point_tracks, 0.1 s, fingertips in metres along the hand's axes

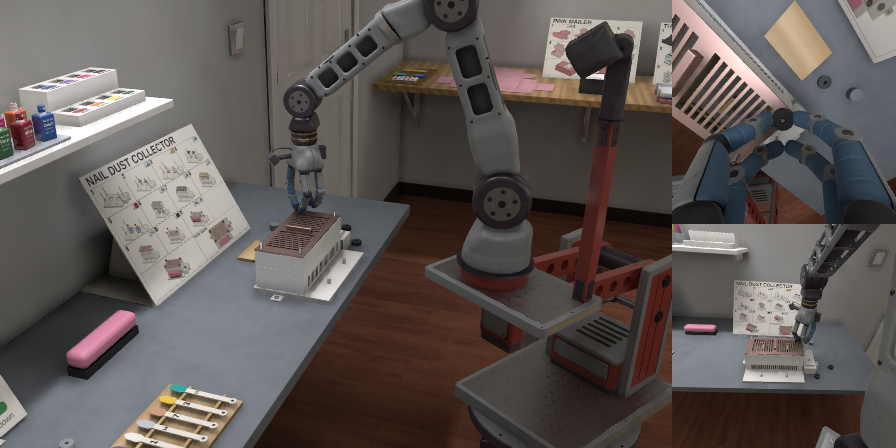R -71 -49 1679, 0 92 40, -48 -35 80, 19, tips 18 -18 146, 18 17 146, -18 8 144, -18 -8 144. Base. Camera 1530, 0 -92 -40
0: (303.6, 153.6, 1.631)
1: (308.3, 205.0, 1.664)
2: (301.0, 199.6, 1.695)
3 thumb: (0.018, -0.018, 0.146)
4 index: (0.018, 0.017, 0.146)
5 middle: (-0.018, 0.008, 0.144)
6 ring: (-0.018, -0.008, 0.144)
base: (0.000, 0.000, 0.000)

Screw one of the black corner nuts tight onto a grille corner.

0: (304.4, 155.1, 1.625)
1: (305.1, 205.9, 1.662)
2: (305.7, 202.1, 1.683)
3 thumb: (0.018, -0.010, 0.144)
4 index: (0.018, 0.009, 0.144)
5 middle: (-0.018, 0.008, 0.143)
